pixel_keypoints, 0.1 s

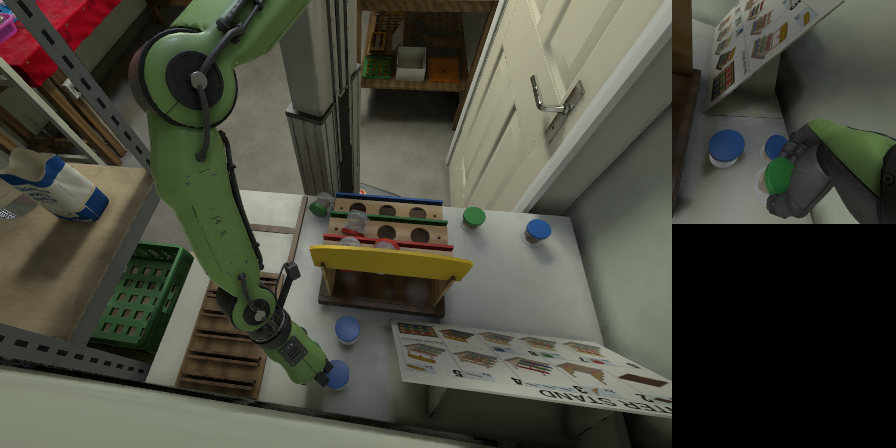R -52 247 619, -3 40 92, 69 68 -27, 44, tips 15 16 124, 23 76 125, 6 76 125, -10 42 56. Base. Camera 741, -6 -52 -85

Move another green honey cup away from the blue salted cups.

R473682485467671485488696496t501512498i499494499m500494498r500500501 B500500500
